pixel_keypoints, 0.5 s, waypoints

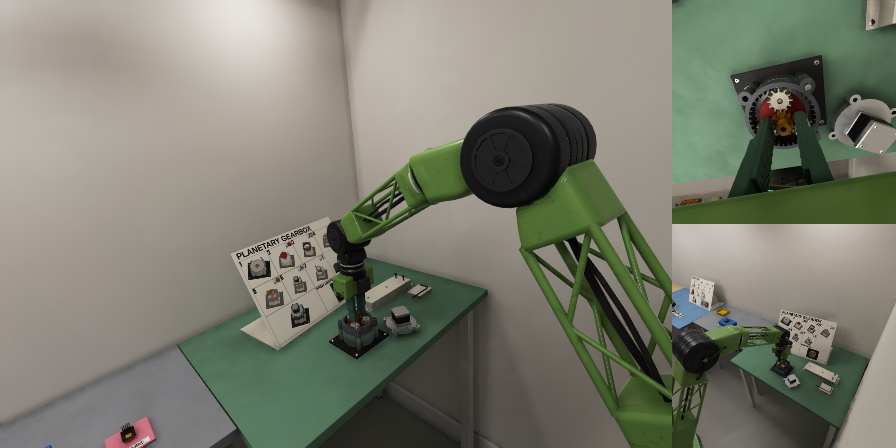R 60 258 875, 11 96 26, 71 -26 66, 25. Camera 548, -11 -96 -26

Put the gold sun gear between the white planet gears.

R516581497518643506523638488
